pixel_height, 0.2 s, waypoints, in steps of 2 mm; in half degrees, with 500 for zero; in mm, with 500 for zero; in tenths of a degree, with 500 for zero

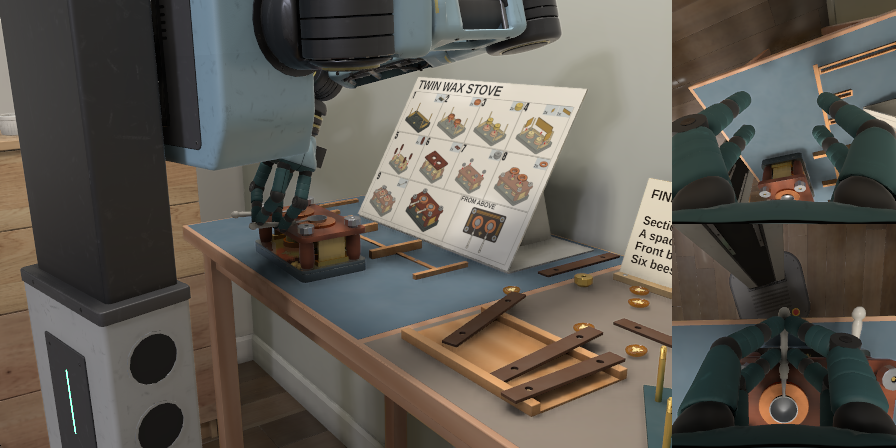R -105 268 1002, -33 92 -20, -49 1 87, 0, tips 18 -6 131, 19 8 131, -19 11 132, -19 -11 132. L -134 228 1351, 0 100 0, 98 0 20, 59, tips 18 38 131, 19 -38 131, -19 -38 131, -19 38 131. Base. Camera 1179, -1 27 96, 100 3 0

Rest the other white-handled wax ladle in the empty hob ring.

R270216455501501501516t500490500i500509500m500506499r500494499 L270150475500500500500t500500500i500500500m500500500r500500500 B500500500
